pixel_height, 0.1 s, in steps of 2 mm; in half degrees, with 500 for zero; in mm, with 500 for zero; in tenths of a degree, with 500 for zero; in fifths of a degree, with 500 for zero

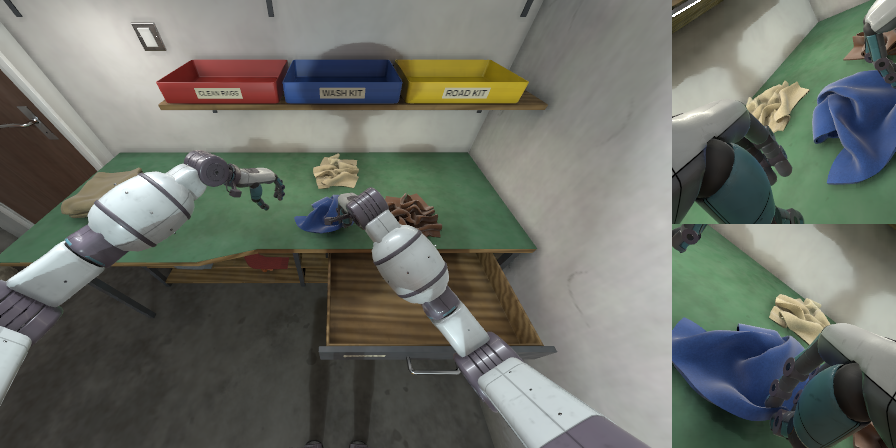R 36 602 539, -2 99 13, -14 -13 98, 0, tips 24 51 151, 37 67 155, 6 67 152. L -230 549 597, 9 99 10, -63 13 -77, 39, tips 21 -28 153, 30 -87 154, 6 -88 155. Base. Head 0 49. Camera 1464, 0 75 66, 100 0 0

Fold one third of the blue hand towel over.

R345221431500500500500t502527487i492480490m500495497 L272200457500501500499t500500499i500498501m500499500 B500500500
